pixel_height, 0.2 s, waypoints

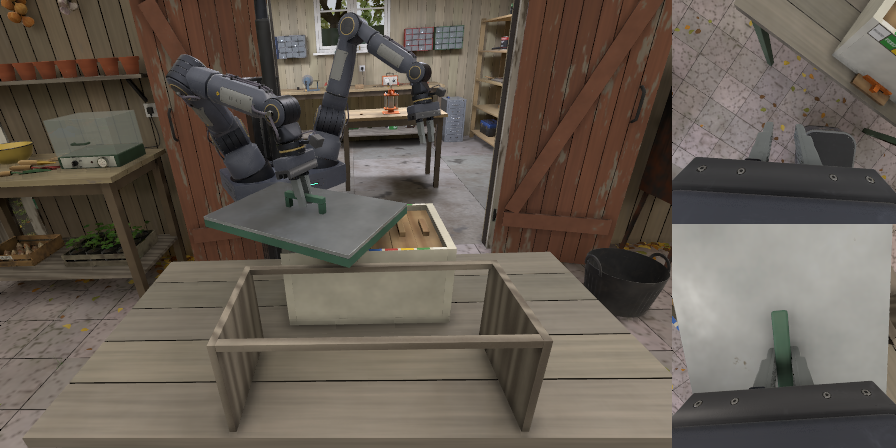R -95 340 864, 17 98 -11, -53 0 -85, 18. L 308 298 1297, 12 97 -23, -88 0 -47, 28. Base. Camera 639, -2 43 90, 100 5 0

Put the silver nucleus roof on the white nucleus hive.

R325198301500480499482 L426138341 B500500500
